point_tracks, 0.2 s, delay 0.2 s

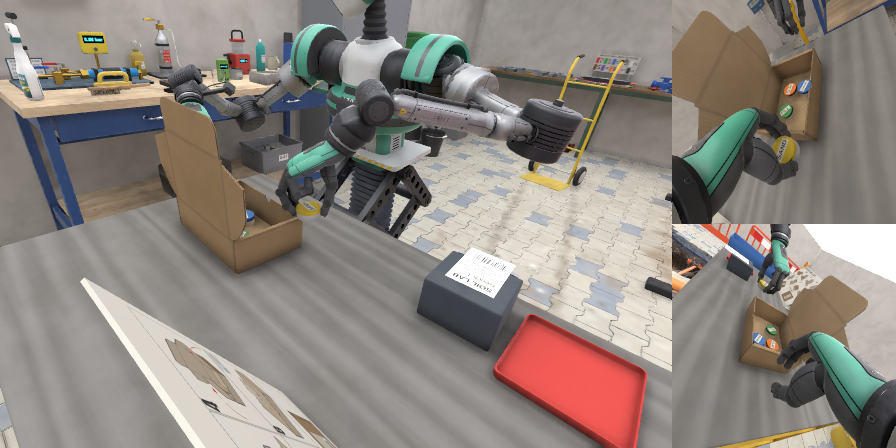R -305 -154 842, 6 97 24, 42 20 -89, 30, tips 15 24 124, 23 69 126, 6 69 125, -10 40 66, -21 39 59. L -49 -29 653, -3 89 46, 98 12 -15, 38, tips 15 -21 124, 24 -72 125, 6 -74 125, -10 -42 56, -22 -42 51. Base. Camera 409, 7 -87 -49
0: (198.6, 105.2, 0.813)
1: (205.6, 157.8, 0.864)
2: (207.6, 158.5, 0.820)
3: (0.015, 0.024, 0.124)
4: (0.023, 0.069, 0.126)
5: (0.006, 0.069, 0.125)
6: (-0.010, 0.040, 0.066)
7: (-0.021, 0.039, 0.059)
10: (308.5, 142.4, 0.599)
11: (323.9, 208.7, 0.649)
12: (293.6, 205.3, 0.658)
13: (0.015, -0.021, 0.124)
14: (0.024, -0.072, 0.125)
15: (0.006, -0.074, 0.125)
16: (-0.010, -0.042, 0.056)
17: (-0.022, -0.042, 0.051)
base: (0.000, 0.000, 0.000)

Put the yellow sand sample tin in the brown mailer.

0: (198.5, 105.2, 0.813)
1: (205.6, 157.8, 0.864)
2: (207.5, 158.5, 0.820)
3: (0.015, 0.025, 0.124)
7: (-0.021, 0.040, 0.059)
10: (262.6, 131.8, 0.642)
11: (271.9, 195.7, 0.689)
12: (256.9, 189.2, 0.710)
13: (0.016, -0.034, 0.121)
14: (0.023, -0.068, 0.124)
15: (0.006, -0.066, 0.123)
17: (-0.021, -0.041, 0.051)
